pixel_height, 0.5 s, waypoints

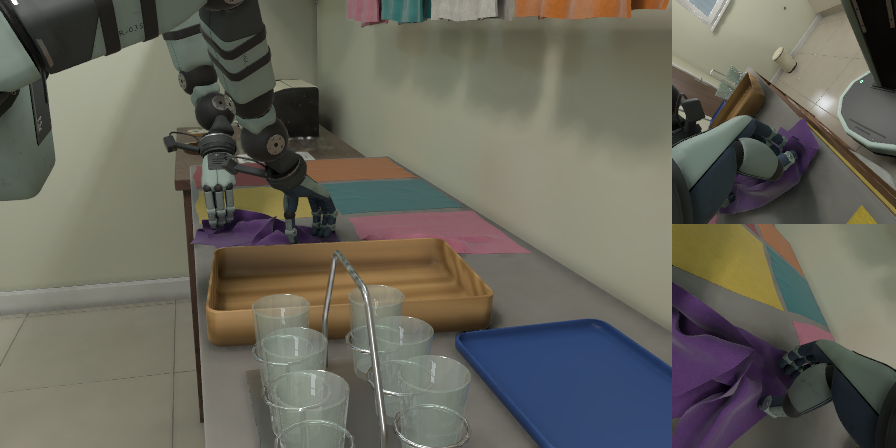R -51 329 1013, 1 100 0, 65 0 76, 44, tips 13 11 105, 18 68 105, 3 67 105, -10 68 102. L -209 318 1050, 1 100 -1, -20 1 98, 0, tips 15 -39 101, 16 -51 105, 3 -37 105, -9 -35 100. Base. Camera 342, 0 29 96, 100 0 0

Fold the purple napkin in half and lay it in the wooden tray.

R305235009500498500486t500505499i500492500m500492500r500490500 L215221024500498500501t501483490i500514494m501507495r500500500 B500500500
